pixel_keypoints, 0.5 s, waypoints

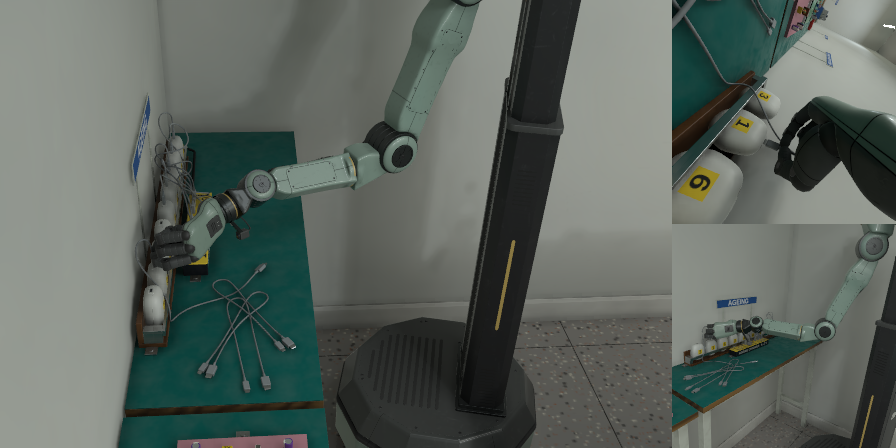R -380 58 1640, -97 23 5, 8 53 -85, 0, tips 22 47 129, 26 64 131, 8 54 76, -13 52 68. Base. Camera 1114, 4 -83 -56

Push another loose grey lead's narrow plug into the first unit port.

R370524503315541503315549503t501508496i501491495m500499500r500500500 B500500500
